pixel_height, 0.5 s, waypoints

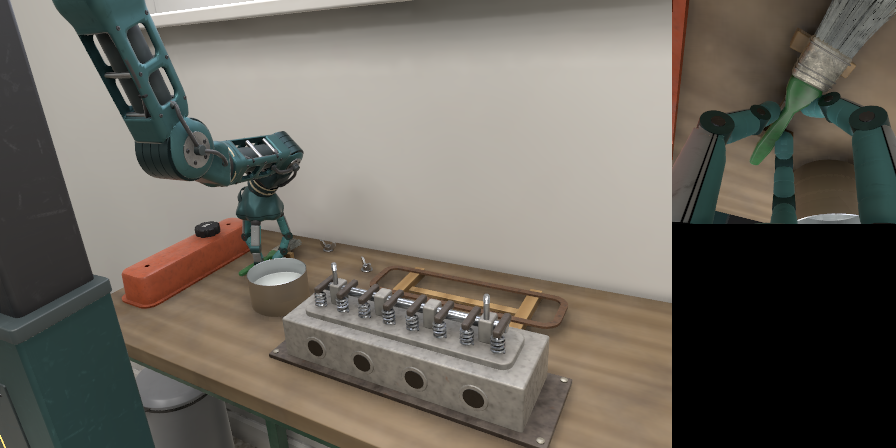R -199 471 1017, -6 100 -6, 80 1 -59, 26, tips 0 -13 153, 22 13 153, -22 13 153. Base. Camera 498, -4 37 93, 100 10 0

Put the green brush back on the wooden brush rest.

R262252040500500500508t500496500i504502500m495503500 B500500500
